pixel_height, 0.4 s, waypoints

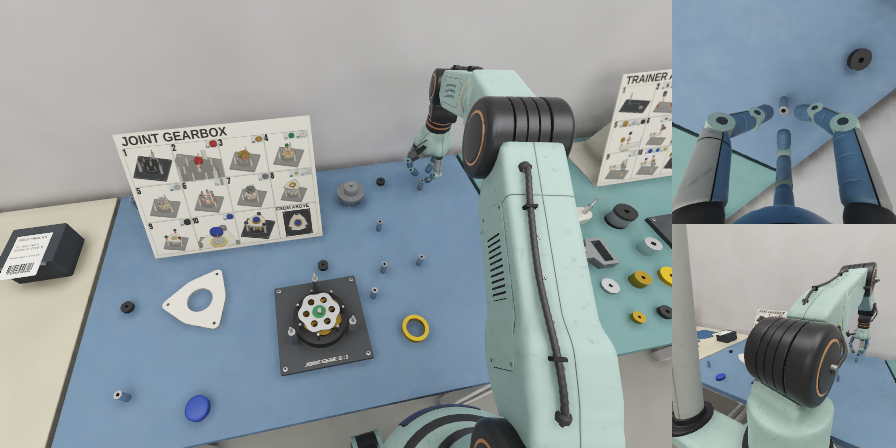R 245 633 652, 0 100 -2, -29 1 96, 28, tips 0 -22 147, 19 11 146, -19 11 146. Base. Camera 700, 0 80 60, 100 0 0

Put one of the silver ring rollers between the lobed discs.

R421179039501500500500t500500500i500500500m500500500 B500500500
